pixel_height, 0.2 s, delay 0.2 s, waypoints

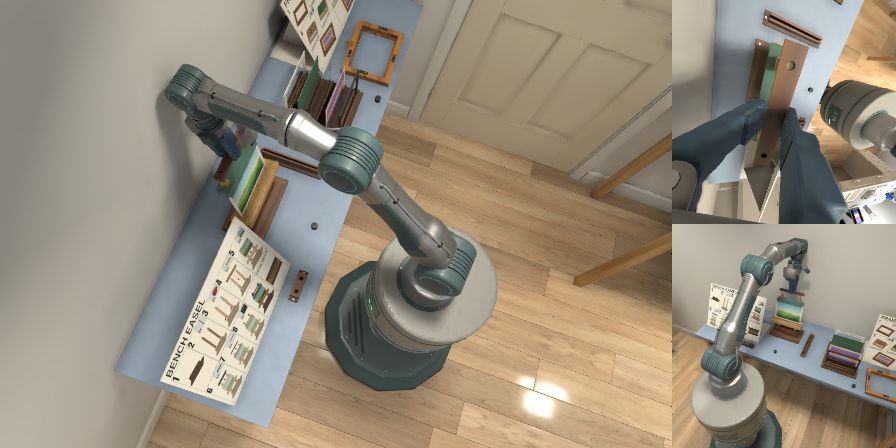R -150 1208 610, 30 95 -10, 89 -32 -31, 22. Base. Camera 1525, 8 94 33, 100 -9 0

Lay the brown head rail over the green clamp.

R231153310500500500491 B500499500
